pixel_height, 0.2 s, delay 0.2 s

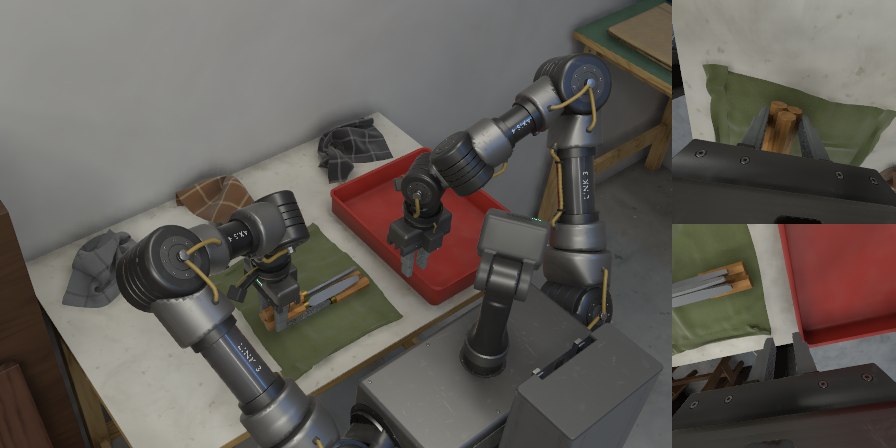R 182 1107 1053, 0 100 0, 80 0 60, 25. L -76 1168 977, 0 100 1, -60 -1 80, 40. Base. Camera 1212, 2 69 72, 100 -3 0

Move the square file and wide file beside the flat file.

R413264105 L272319032504500494494 B500500500
